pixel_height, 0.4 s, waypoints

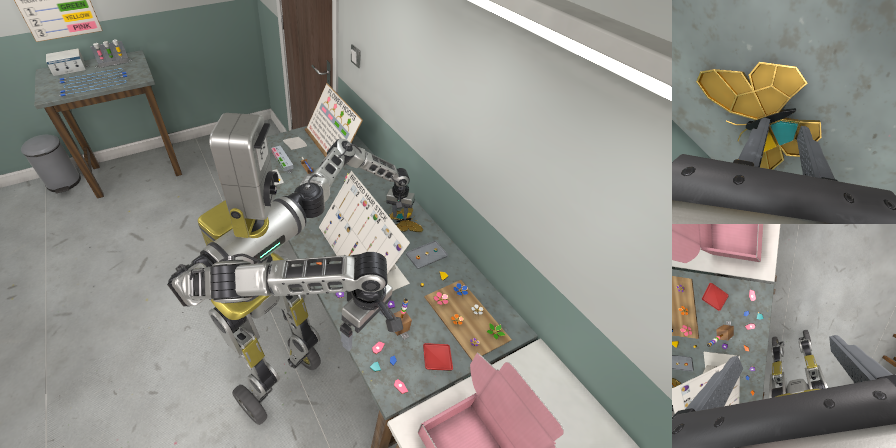R 67 830 459, 0 100 0, -68 0 -73, 110. L 285 1274 1249, 10 99 -5, -91 11 39, 36. Base. Camera 1296, 0 73 68, 100 0 0

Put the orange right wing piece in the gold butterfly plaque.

R364326466 L403213060500495501499 B500500500
